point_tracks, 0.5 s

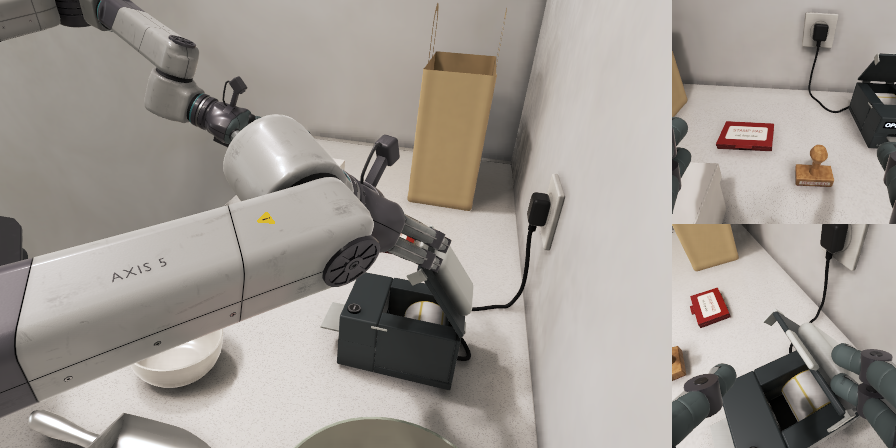R 79 18 581, 51 24 82, 75 34 -57, 66, tips 0 -42 146, 12 41 147, -12 41 147. L -87 -130 862, 90 43 -7, -28 44 -86, 126, tips 0 75 146, 12 -74 147, -12 -74 147. Camera 474, 4 -88 -47
0: (352.2, 211.9, 0.482)
1: (372.5, 225.5, 0.606)
2: (432.7, 251.2, 0.557)
3: (0.000, -0.042, 0.146)
4: (0.012, 0.041, 0.147)
5: (-0.012, 0.041, 0.147)
10: (224.9, 120.8, 0.870)
11: (269.1, 163.0, 0.799)
12: (299.3, 137.3, 0.924)
13: (0.000, 0.075, 0.146)
14: (0.012, -0.074, 0.147)
15: (-0.012, -0.074, 0.147)

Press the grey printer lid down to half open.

0: (336.0, 167.0, 0.462)
1: (347.8, 185.9, 0.596)
2: (437.2, 220.1, 0.526)
3: (0.000, -0.063, 0.146)
4: (0.012, 0.063, 0.147)
5: (-0.012, 0.063, 0.147)
10: (224.9, 120.8, 0.870)
11: (269.0, 163.0, 0.799)
12: (299.3, 137.3, 0.924)
